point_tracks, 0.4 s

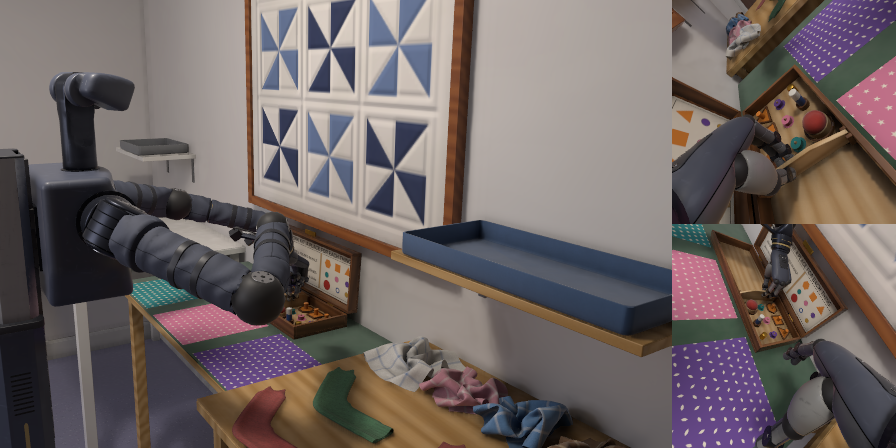R -124 175 1563, -1 97 23, 30 -22 93, 96, tips 15 -12 123, 23 105 124, 6 106 125, -10 40 66, -22 39 60. L -140 218 1943, 2 97 24, -54 -19 82, 1, tips 15 -39 125, 23 -54 125, 6 -54 126, -10 -43 56, -22 -42 51. Base. Camera 705, 1 -97 -23
0: (283.7, 247.2, 1.535)
1: (274.9, 302.5, 1.509)
2: (292.6, 287.3, 1.617)
3: (0.015, -0.012, 0.123)
4: (0.023, 0.105, 0.124)
5: (0.006, 0.106, 0.125)
6: (-0.010, 0.040, 0.066)
7: (-0.022, 0.039, 0.060)
10: (287.6, 256.9, 1.915)
11: (287.3, 293.9, 1.952)
12: (290.7, 295.8, 1.935)
13: (0.015, -0.039, 0.125)
14: (0.023, -0.054, 0.125)
15: (0.006, -0.054, 0.126)
16: (-0.010, -0.043, 0.056)
17: (-0.022, -0.042, 0.051)
base: (0.000, 0.000, 0.000)

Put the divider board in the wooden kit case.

0: (277.9, 248.8, 1.552)
1: (270.9, 300.8, 1.543)
2: (285.4, 290.8, 1.615)
3: (0.015, 0.013, 0.124)
4: (0.024, 0.080, 0.125)
5: (0.006, 0.085, 0.125)
7: (-0.021, 0.039, 0.059)
10: (287.7, 256.5, 1.914)
11: (286.9, 293.2, 1.954)
12: (291.2, 295.7, 1.932)
13: (0.014, -0.035, 0.125)
14: (0.023, -0.058, 0.125)
15: (0.007, -0.058, 0.126)
16: (-0.011, -0.043, 0.056)
17: (-0.021, -0.041, 0.052)
